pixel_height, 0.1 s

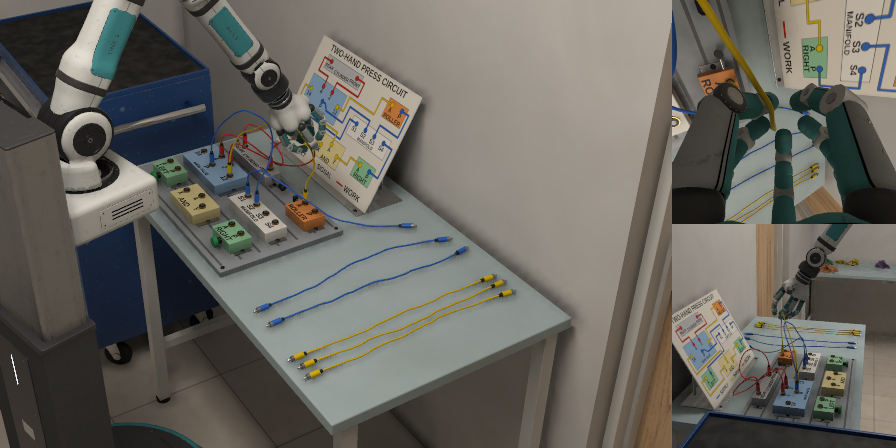R -59 1126 2055, 40 85 33, 84 -20 -51, 28, tips 0 -22 146, 21 -7 147, 13 18 147, -14 18 147, -22 -7 147. Base. Camera 1346, 0 55 83, 100 0 0

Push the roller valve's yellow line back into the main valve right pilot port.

R313139220504507500501t500500500i500500500m500500500r500500500l500500500 B500500500
